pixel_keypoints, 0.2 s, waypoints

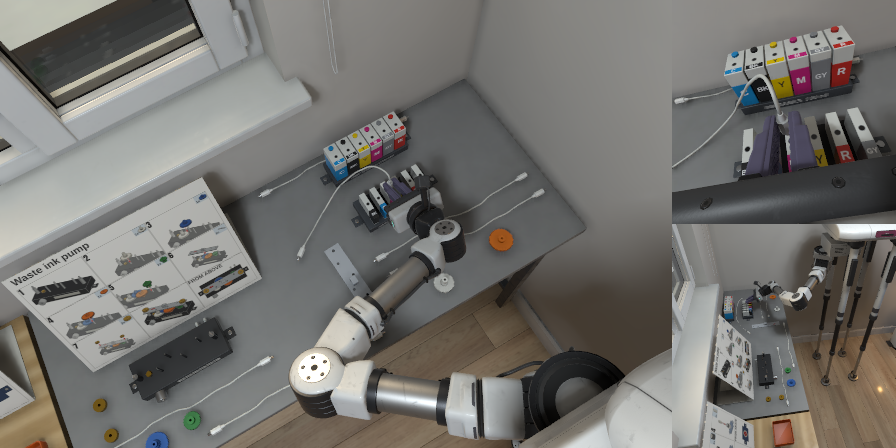R 123 -83 1255, -40 -52 76, 87 -48 12, 11. Base. Camera 1245, -8 -38 -92

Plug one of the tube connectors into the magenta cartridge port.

R560477476530440478537433477 B500500500
